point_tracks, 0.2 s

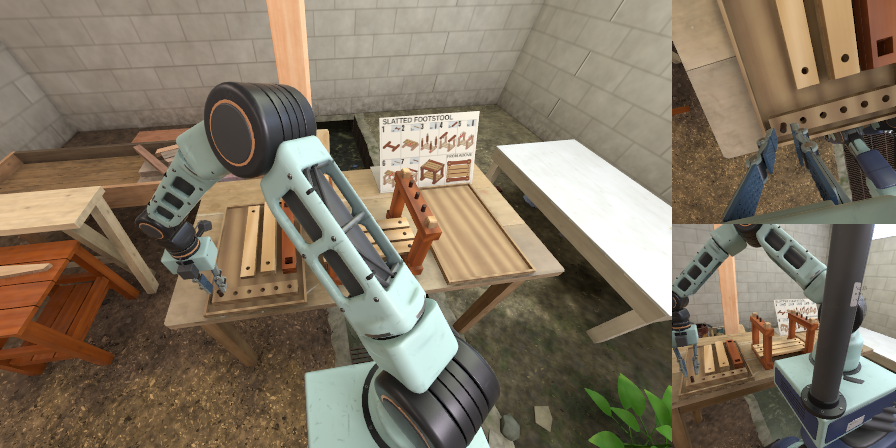R -339 174 708, 0 66 75, 99 -11 9, 26. Base. Camera 1458, 0 -66 -75
0: (196.1, 261.6, 0.617)
1: (205.5, 286.0, 0.706)
2: (222.4, 283.9, 0.710)
base: (0.000, 0.000, 0.000)

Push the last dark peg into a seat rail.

0: (198.6, 264.7, 0.629)
1: (207.5, 288.2, 0.717)
2: (224.2, 286.1, 0.721)
